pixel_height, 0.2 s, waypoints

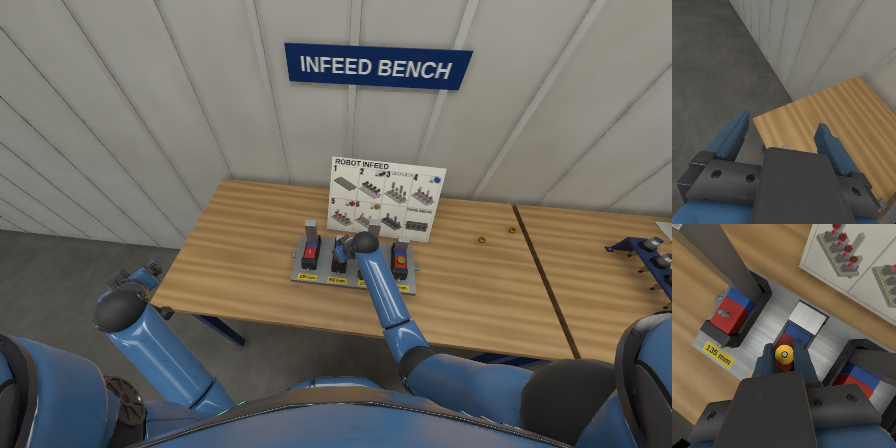R 14 768 456, -29 87 40, 82 1 57, 27. L -517 586 274, -56 60 57, 68 -5 73, 94. Base. Camera 851, 0 80 61, 100 0 0

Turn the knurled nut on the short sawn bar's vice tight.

R339252083500539499473 L134276265 B500500500
